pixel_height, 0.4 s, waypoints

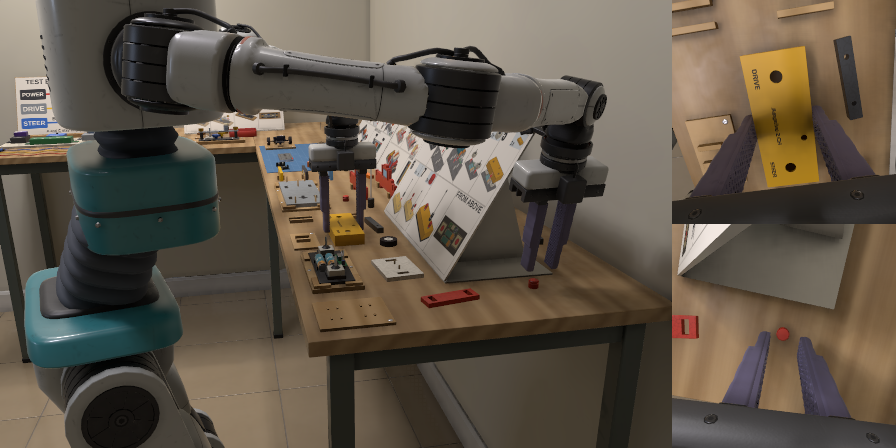R 316 350 902, -5 98 20, 97 0 23, 30. L 8 379 1197, 0 100 0, 99 0 17, 58. Base. Camera 401, -1 30 95, 100 2 0

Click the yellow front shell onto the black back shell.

R539259051 L343203068501500501494
